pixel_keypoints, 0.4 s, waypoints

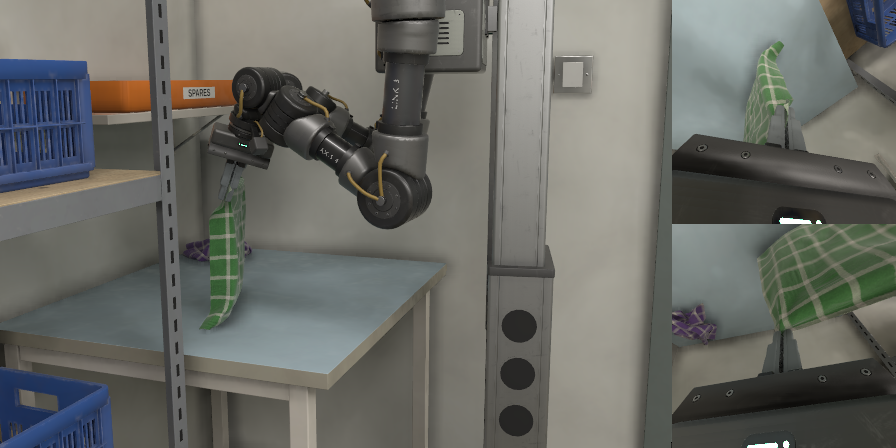R -217 -111 1687, -51 85 11, -15 4 -99, 2. L -203 -57 1436, -33 87 37, -93 -25 -26, 2. Base. Camera 1236, -1 -98 -18

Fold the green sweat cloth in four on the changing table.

R440369504418443503416443507 L425383507403471504417476505
